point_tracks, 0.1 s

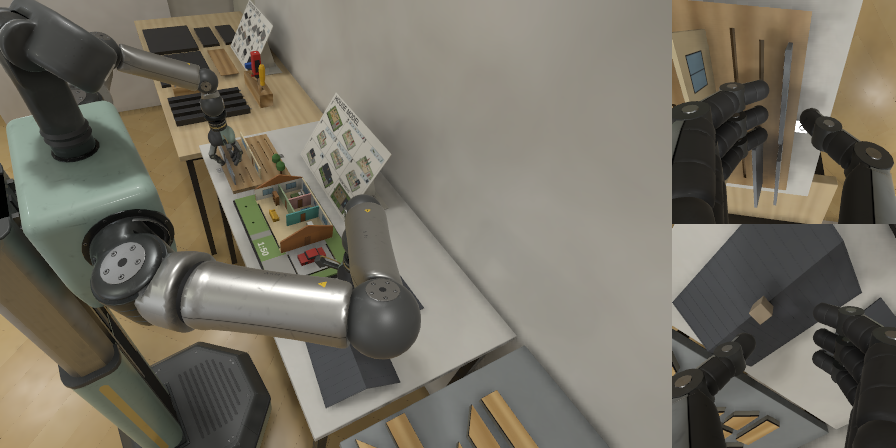R 34 189 965, -7 67 74, 26 -70 66, 49, tips 0 -34 145, 23 32 146, 0 33 147, -23 33 147. L -402 -239 1428, 1 65 76, -90 33 -28, 27, tips 0 23 145, 23 -21 146, 0 -21 147, -23 -21 146. Base. Camera 995, 7 -68 -73
0: (353.5, 270.6, 0.877)
1: (345.1, 309.9, 0.942)
2: (351.7, 287.1, 0.988)
3: (0.000, -0.034, 0.145)
4: (0.023, 0.032, 0.146)
5: (0.000, 0.033, 0.147)
6: (-0.023, 0.033, 0.147)
10: (219.6, 132.2, 1.337)
11: (221.0, 160.7, 1.422)
12: (233.3, 157.1, 1.435)
13: (0.000, 0.023, 0.145)
14: (0.023, -0.021, 0.146)
15: (0.000, -0.021, 0.147)
16: (-0.023, -0.021, 0.146)
base: (0.000, 0.000, 0.000)

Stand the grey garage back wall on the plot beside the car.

0: (353.7, 269.4, 0.880)
1: (345.3, 308.7, 0.945)
2: (351.8, 286.0, 0.991)
6: (-0.023, 0.033, 0.146)
10: (220.0, 132.3, 1.341)
11: (221.4, 160.8, 1.426)
12: (233.7, 157.2, 1.439)
14: (0.023, -0.020, 0.146)
15: (0.000, -0.021, 0.146)
